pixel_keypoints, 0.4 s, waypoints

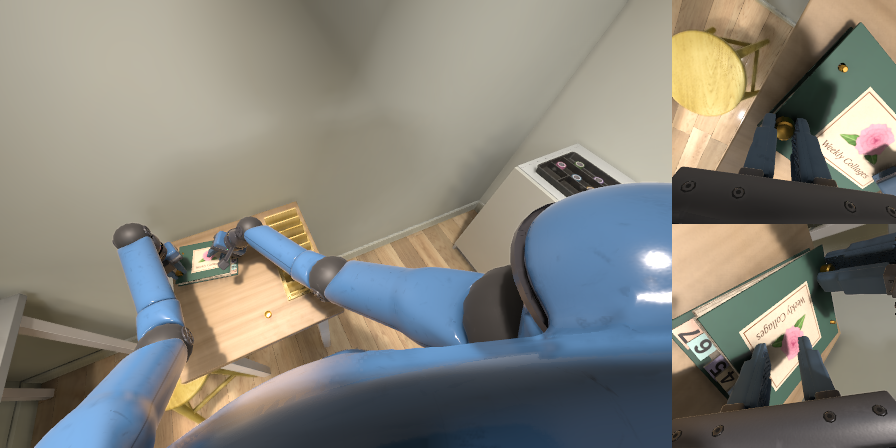R -409 104 858, -71 40 58, -70 -39 -60, 31. L -523 159 830, 0 56 83, 72 -58 39, 20. Base. Camera 1620, 0 -56 -83

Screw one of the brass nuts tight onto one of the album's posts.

R398527508391550511373542505 L321546502348561507337579497 B500500500
